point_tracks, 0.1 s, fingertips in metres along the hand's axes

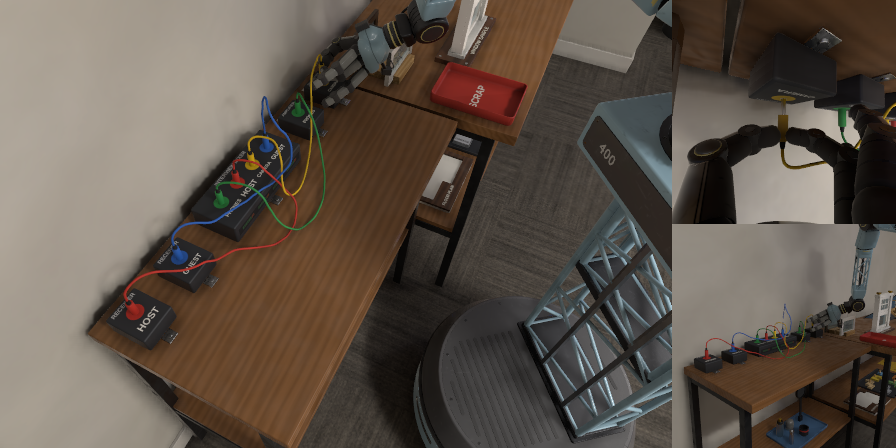R -33 -392 1236, -89 30 35, 4 81 -59, 5, tips 0 -16 160, 30 94 177, 0 12 162, -30 94 177. Base. Camera 856, 0 -59 -81
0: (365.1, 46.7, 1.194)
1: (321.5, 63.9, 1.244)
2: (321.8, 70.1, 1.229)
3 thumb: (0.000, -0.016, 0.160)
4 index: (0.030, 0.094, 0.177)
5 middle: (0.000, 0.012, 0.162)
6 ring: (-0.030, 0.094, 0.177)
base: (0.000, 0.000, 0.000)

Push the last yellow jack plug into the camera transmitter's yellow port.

0: (365.1, 47.4, 1.195)
1: (321.5, 65.1, 1.243)
2: (321.7, 70.1, 1.231)
3 thumb: (0.000, 0.010, 0.140)
5 middle: (0.000, -0.027, 0.129)
6 ring: (-0.030, 0.094, 0.176)
